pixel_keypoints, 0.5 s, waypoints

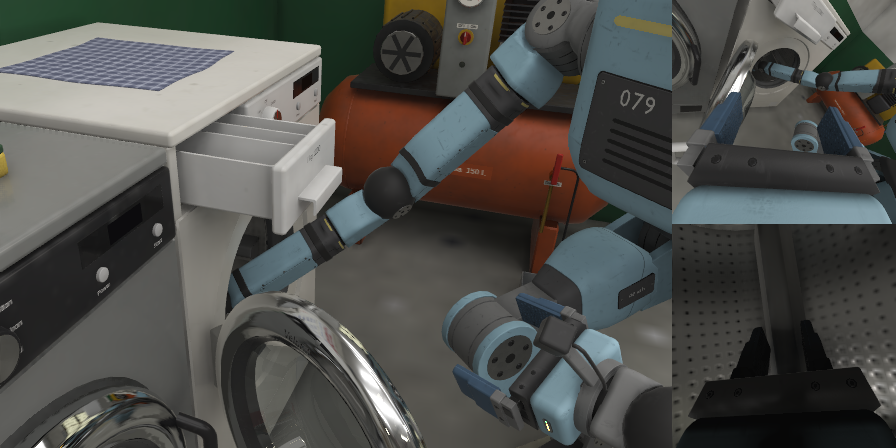R -378 248 1193, -86 51 -4, 18 37 91, 40. L 167 124 610, -61 -27 75, 70 -63 34, 94. Camera 1112, 4 -88 -47

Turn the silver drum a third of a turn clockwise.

R358634485296671477307686468 L775766500695623500628741500
